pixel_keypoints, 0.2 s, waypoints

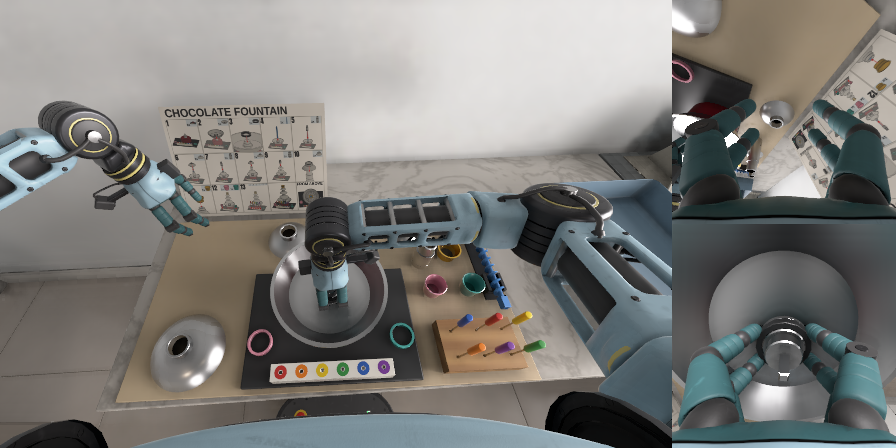R -14 135 571, -1 59 81, 16 80 -58, 43, tips 19 -30 130, 19 29 131, -19 29 130, -19 -29 130. L -297 -23 554, 23 47 85, -46 -72 52, 58, tips 19 38 131, 19 -37 131, -19 -37 131, -19 37 131. Base. Head -3 54. Camera 643, 0 -59 -81

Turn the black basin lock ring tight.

R492553501490578493495610509t500512497i500479494m500480494r500520494 L307428500352461503359504497t500501500i500499500m500499500r500500500 B500500500 E499500
